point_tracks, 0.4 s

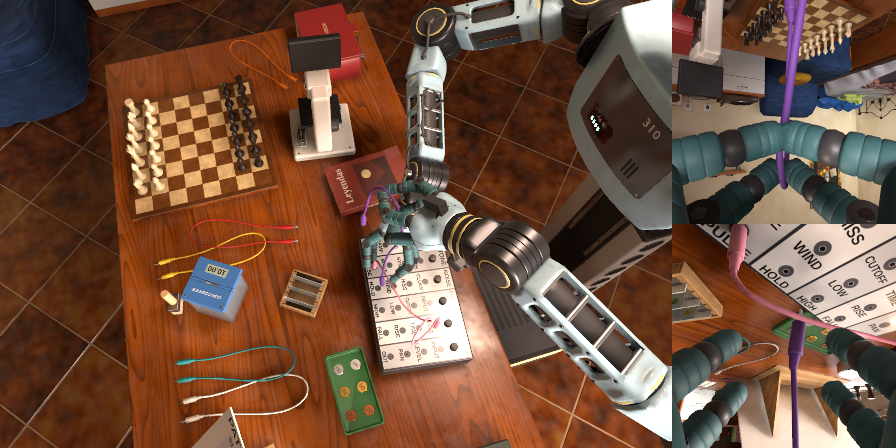R 103 90 1024, -32 82 47, 85 47 -24, 47, tips 19 -32 131, 19 32 131, -19 32 131, -19 -32 131. L 86 -34 753, -59 -34 74, -72 63 -29, 0, tips 19 4 110, 19 -6 110, -19 -7 129, -19 6 129. Base. Camera 1874, -2 -44 -90
0: (404.8, 218.5, 0.968)
1: (369.4, 257.4, 1.032)
2: (396.9, 272.9, 1.016)
3: (0.019, -0.032, 0.131)
4: (0.019, 0.032, 0.131)
5: (-0.019, 0.032, 0.131)
6: (-0.019, -0.032, 0.131)
10: (448.1, 227.4, 0.664)
11: (385.6, 205.2, 0.750)
12: (394.4, 197.3, 0.756)
13: (0.019, 0.004, 0.110)
14: (0.019, -0.006, 0.110)
15: (-0.019, -0.007, 0.129)
16: (-0.019, 0.006, 0.129)
base: (0.000, 0.000, 0.000)

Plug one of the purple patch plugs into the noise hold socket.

0: (416.0, 191.7, 0.913)
1: (373.9, 229.3, 0.982)
2: (400.0, 249.4, 0.961)
4: (0.019, 0.032, 0.132)
10: (441.8, 195.4, 0.597)
11: (373.9, 174.8, 0.683)
12: (383.7, 166.5, 0.688)
13: (0.019, -0.010, 0.097)
14: (0.019, 0.015, 0.088)
15: (-0.019, -0.003, 0.128)
16: (-0.019, 0.003, 0.128)
